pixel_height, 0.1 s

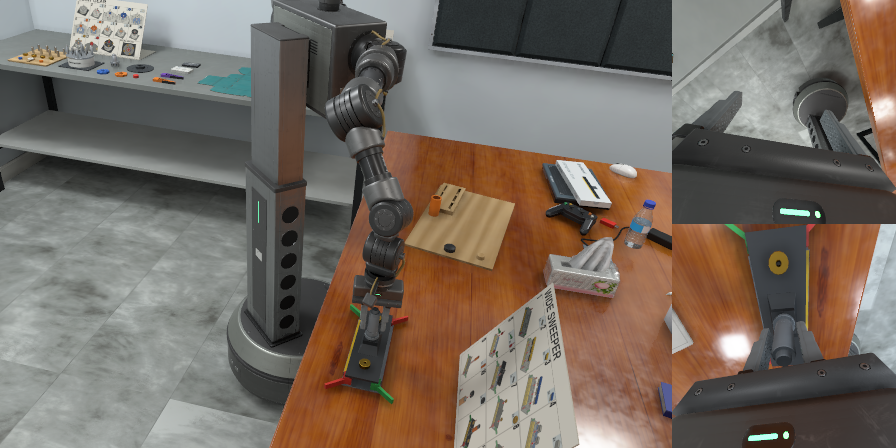R 150 879 987, 0 100 -1, -100 0 9, 35. L 33 661 2305, 0 100 0, 55 0 -83, 110. Base. Camera 975, 4 53 85, 100 -7 0

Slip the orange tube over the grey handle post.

R374309137500500500500 L331064314 B500500500
